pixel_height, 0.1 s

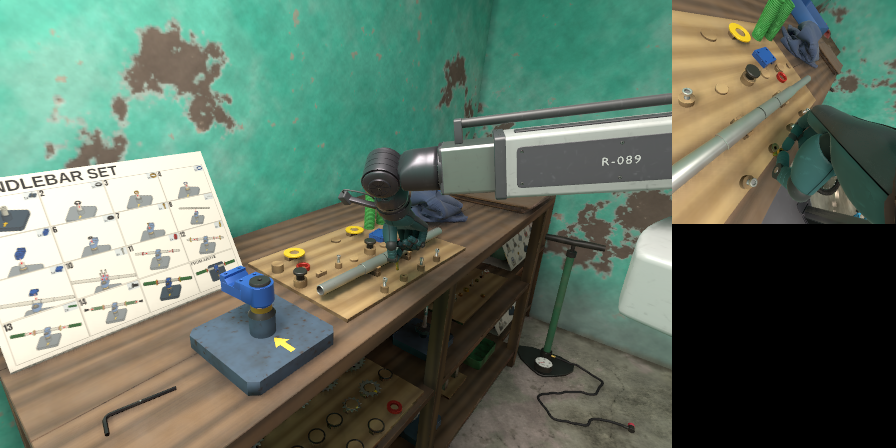R 139 372 752, 4 99 -14, 53 9 84, 0, tips 18 38 104, 19 54 103, 7 32 70, -8 28 65, -17 31 57. Base. Camera 433, 1 36 93, 100 -2 0

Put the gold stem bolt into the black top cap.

R392261067489485499500t501504497i501496497m500500501r500500499l501500501
